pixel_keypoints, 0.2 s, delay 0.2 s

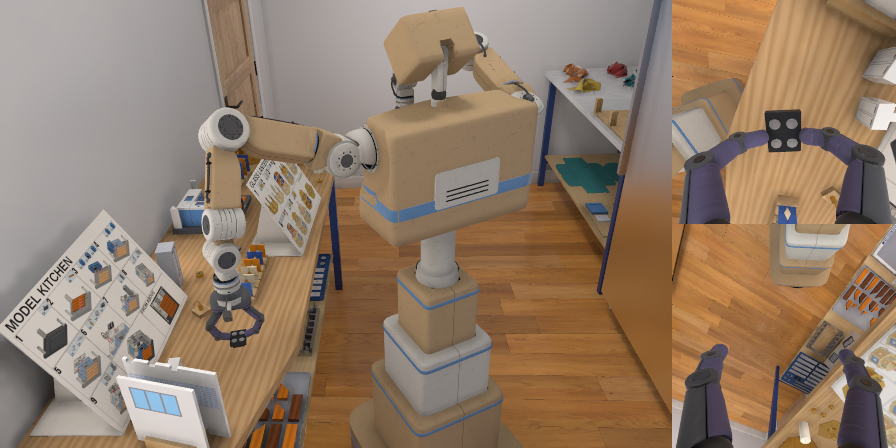R 236 -262 1853, 7 87 49, -91 26 -32, 126, tips 0 -74 146, 0 74 147. L -231 270 1288, 7 87 48, -99 13 -10, 31, tips 0 24 130, 0 -24 130. Base. Camera 959, -7 -87 -49

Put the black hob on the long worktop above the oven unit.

R567333500 L386597489387661491403658489t500493497i500510496 B500500500
